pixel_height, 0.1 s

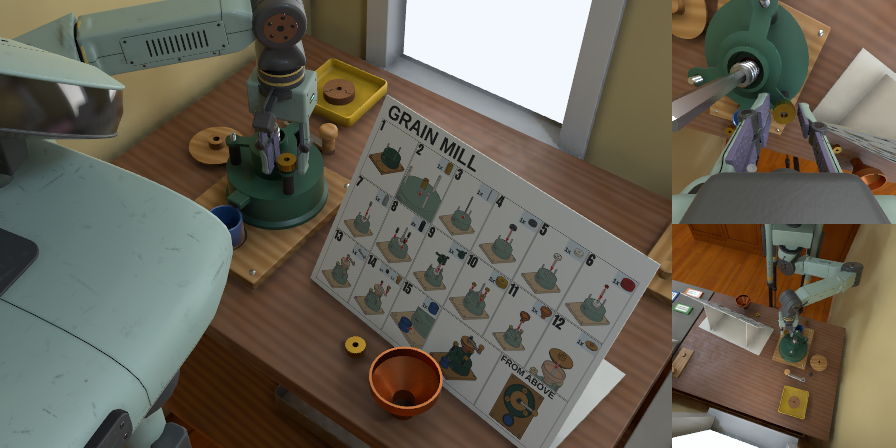R -77 859 938, 0 100 0, 96 0 -30, 36. Base. Camera 1004, 0 73 68, 100 1 0

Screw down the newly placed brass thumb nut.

R286157145500436500500 B500500500
